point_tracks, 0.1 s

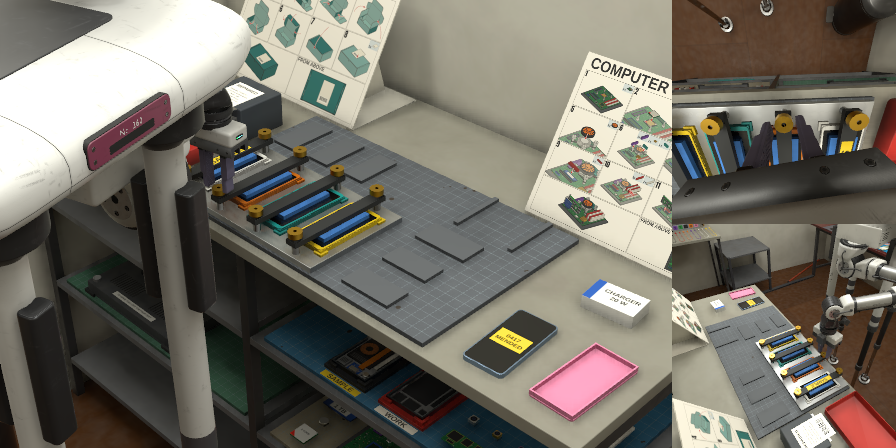R -207 -74 1972, 2 84 54, -82 -30 49, 32. Base. Camera 1929, -2 -84 -54
0: (212.3, 120.1, 1.906)
1: (228.9, 185.0, 1.959)
2: (206.1, 176.6, 1.984)
base: (0.000, 0.000, 0.000)

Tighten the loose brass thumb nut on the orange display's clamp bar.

0: (209.9, 106.6, 1.886)
1: (235.7, 175.8, 1.928)
2: (195.2, 161.2, 1.973)
